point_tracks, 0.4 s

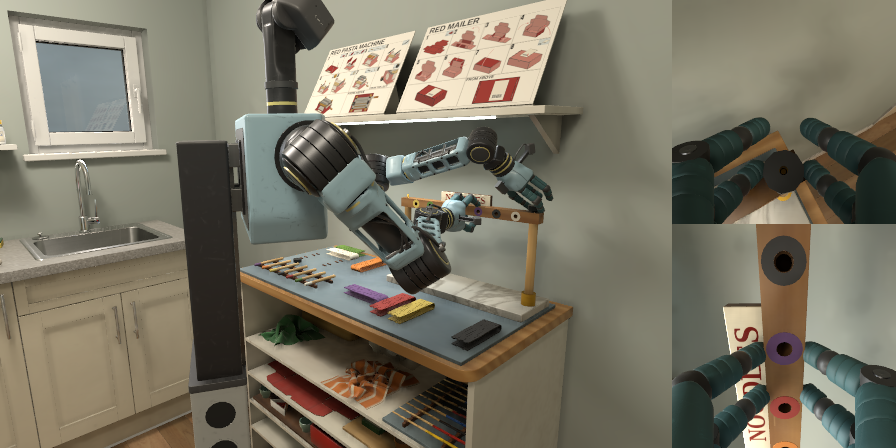R 378 -38 1253, 70 -17 69, 3 98 21, 21, tips 19 -18 131, 19 19 131, -19 19 131, -19 -18 130. L 513 -58 1129, 75 59 31, 24 19 -95, 21, tips 19 19 131, 19 -18 131, -19 -22 131, -19 22 131. Base. Camera 1368, -2 -98 -20
0: (447.0, 216.3, 1.170)
1: (469.7, 202.4, 1.249)
2: (469.2, 216.7, 1.257)
3: (0.019, -0.018, 0.131)
4: (0.019, 0.019, 0.131)
5: (-0.019, 0.019, 0.131)
6: (-0.019, -0.018, 0.130)
10: (507.5, 170.8, 1.092)
11: (542.9, 201.4, 1.110)
12: (532.0, 199.1, 1.149)
13: (0.019, 0.019, 0.131)
14: (0.019, -0.018, 0.131)
15: (-0.019, -0.022, 0.131)
16: (-0.019, 0.022, 0.131)
base: (0.000, 0.000, 0.000)

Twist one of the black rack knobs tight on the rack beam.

0: (446.7, 217.5, 1.172)
1: (469.3, 206.4, 1.253)
2: (469.1, 215.4, 1.258)
3: (0.019, 0.012, 0.116)
4: (0.019, -0.026, 0.099)
5: (-0.019, -0.026, 0.100)
6: (-0.019, 0.028, 0.090)
10: (502.6, 168.4, 1.165)
11: (536.5, 201.1, 1.117)
12: (538.6, 200.1, 1.133)
13: (0.019, 0.008, 0.126)
14: (0.019, -0.002, 0.123)
15: (-0.019, -0.002, 0.122)
16: (-0.019, 0.002, 0.122)
